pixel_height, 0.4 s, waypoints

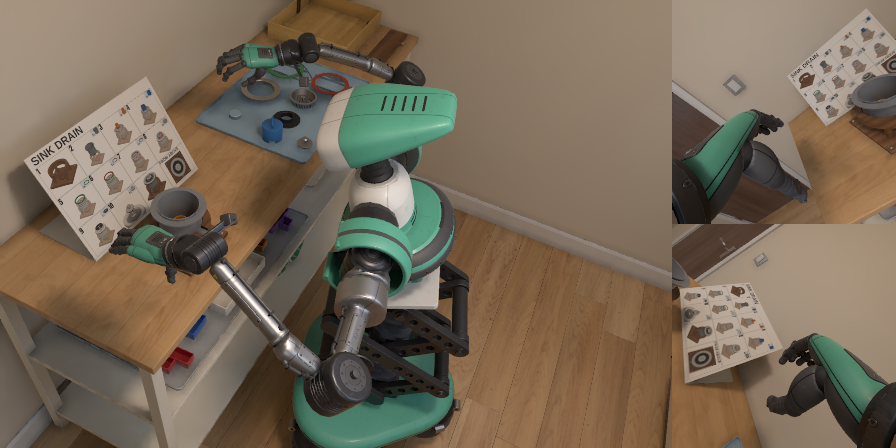R -186 961 1441, -64 76 12, -73 -55 -40, 59, tips 15 9 124, 21 75 125, 4 90 125, -13 91 122, -28 93 108. L -282 965 791, -29 94 18, 81 34 -48, 96, tips 15 12 123, 21 -106 124, 4 -106 125, -13 -107 122, -28 -104 102. Base. Camera 1235, 7 72 69, 100 -10 0

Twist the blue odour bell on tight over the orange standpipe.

R253091212485514463482t500510500i500499500m499486500r500485500l500485502 L148259270 B500500500
